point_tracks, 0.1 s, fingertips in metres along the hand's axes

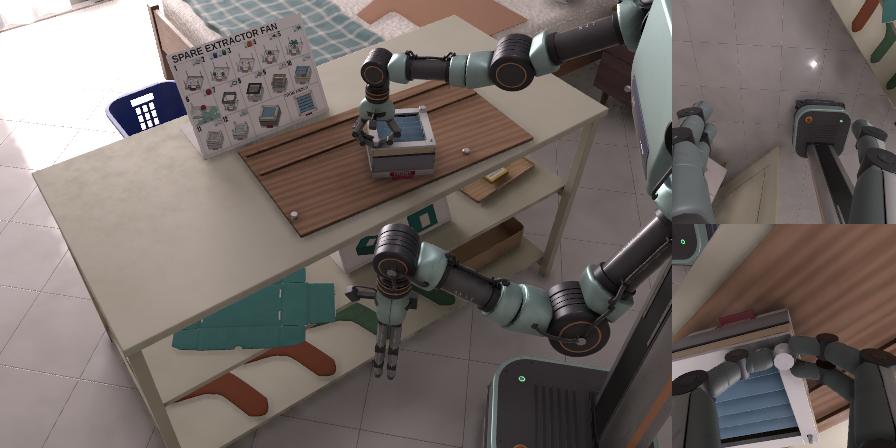R 105 -210 1739, 2 70 72, -99 -8 11, 11, tips 0 -16 130, 12 12 131, -12 13 130. L 101 209 1223, 2 70 71, 20 -70 68, 126, tips 0 75 145, 12 -74 147, -12 -74 147. Base. Camera 1214, -2 -70 -71
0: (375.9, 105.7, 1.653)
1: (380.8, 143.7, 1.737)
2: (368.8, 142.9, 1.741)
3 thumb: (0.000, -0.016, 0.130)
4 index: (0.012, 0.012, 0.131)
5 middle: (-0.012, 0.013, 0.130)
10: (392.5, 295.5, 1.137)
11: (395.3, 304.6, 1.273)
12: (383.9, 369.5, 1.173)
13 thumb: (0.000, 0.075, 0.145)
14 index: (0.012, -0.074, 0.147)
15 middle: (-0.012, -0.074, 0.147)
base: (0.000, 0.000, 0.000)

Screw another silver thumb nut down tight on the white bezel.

0: (376.2, 105.7, 1.654)
1: (378.1, 144.6, 1.736)
2: (371.7, 141.9, 1.744)
3 thumb: (0.000, -0.010, 0.127)
4 index: (0.012, 0.007, 0.129)
5 middle: (-0.012, 0.007, 0.127)
10: (392.4, 295.2, 1.138)
11: (395.2, 304.5, 1.273)
12: (383.8, 369.2, 1.174)
